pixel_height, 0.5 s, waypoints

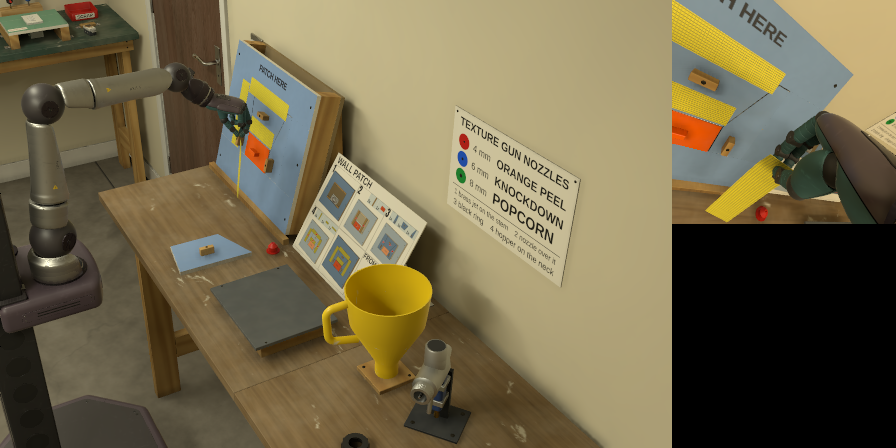R -259 1022 2114, 22 98 4, 96 -22 19, 0, tips 15 40 123, 24 51 125, 6 50 125, -10 43 56, -22 42 51. Base. Camera 1334, 0 53 85, 100 -1 0

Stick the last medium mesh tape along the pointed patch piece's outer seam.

R266123320496485493500t499511496i499497499m500495498r500499500l501500500
